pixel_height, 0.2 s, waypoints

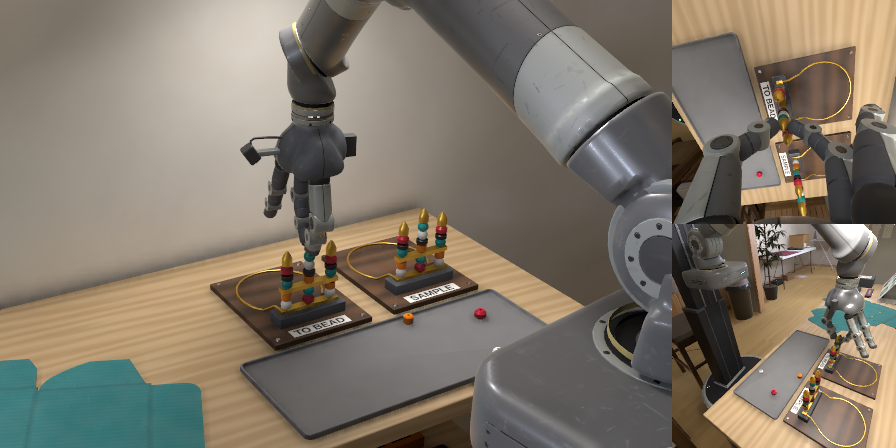R -20 636 1329, -1 100 0, -32 0 95, 10, tips 0 -18 176, 30 106 172, 0 15 178, -30 107 171. Camera 782, 1 42 91, 100 -3 0

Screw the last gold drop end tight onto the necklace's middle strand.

R309234145500555499490t500505498i500505496m500493498r500502498
